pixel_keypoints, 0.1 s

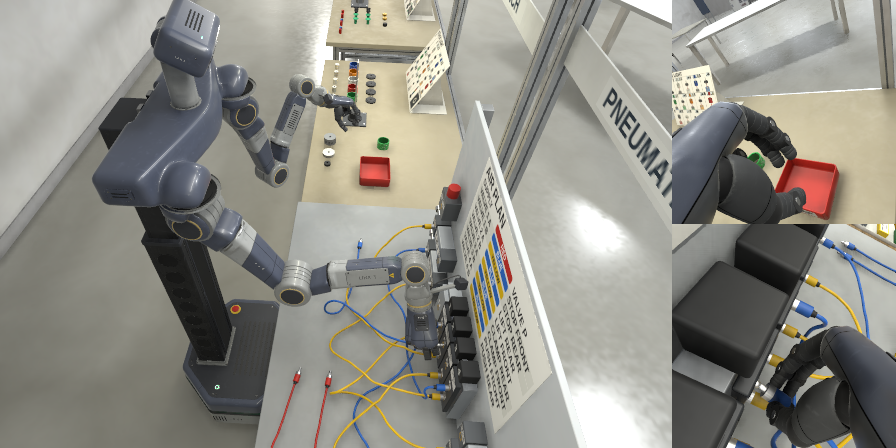R 246 308 1095, 26 54 80, -6 84 -54, 9, tips 16 36 123, 23 60 124, 6 60 124, -10 43 56, -22 42 51. L 50 -355 1524, 29 72 63, -81 54 -24, 27, tips 15 -26 124, 23 -68 125, 6 -68 126, -10 -41 66, -22 -39 60. Base. Camera 1981, 2 -68 -74

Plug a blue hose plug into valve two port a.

R591653500594670498595682502t502520492i498490497m499490495r500500500l501499501 L503306500 B500500500
